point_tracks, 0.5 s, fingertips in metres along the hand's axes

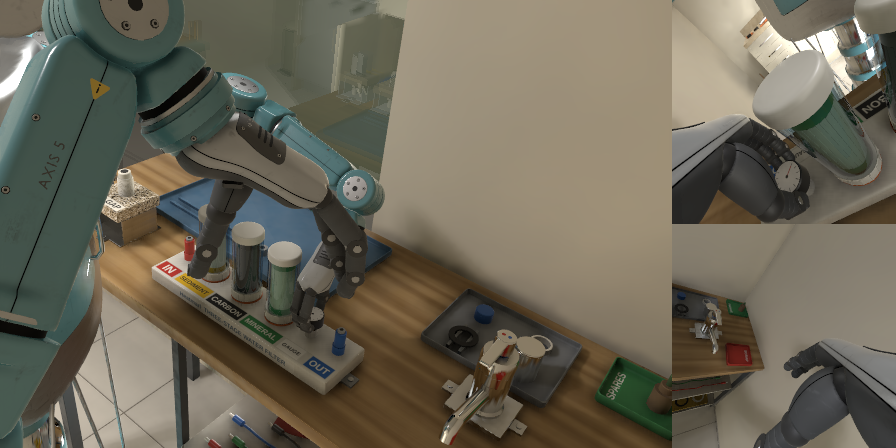R -51 37 502, -10 84 53, 99 7 7, 96, tips 15 -12 123, 21 106 124, 4 106 125. L -40 153 1055, -10 84 54, 47 -44 77, 36, tips 16 -20 124, 24 -71 126, 5 -71 126. Base. Camera 771, 10 -84 -53
0: (279.4, 132.1, 0.438)
1: (198.8, 264.0, 0.498)
2: (343.2, 273.4, 0.507)
3 thumb: (0.015, -0.012, 0.123)
4 index: (0.021, 0.106, 0.124)
5 middle: (0.004, 0.106, 0.125)
10: (317.4, 256.1, 0.990)
11: (319.3, 304.7, 1.076)
12: (302.9, 322.8, 1.033)
13 thumb: (0.016, -0.020, 0.124)
14 index: (0.024, -0.071, 0.126)
15 middle: (0.005, -0.071, 0.126)
base: (0.000, 0.000, 0.000)

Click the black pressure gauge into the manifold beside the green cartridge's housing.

0: (279.7, 132.4, 0.439)
1: (199.0, 264.2, 0.498)
2: (343.3, 273.7, 0.507)
10: (319.5, 224.3, 0.932)
11: (324.4, 275.2, 1.025)
12: (300.8, 299.9, 0.967)
13 thumb: (0.015, -0.010, 0.124)
14 index: (0.023, -0.083, 0.126)
15 middle: (0.006, -0.082, 0.125)
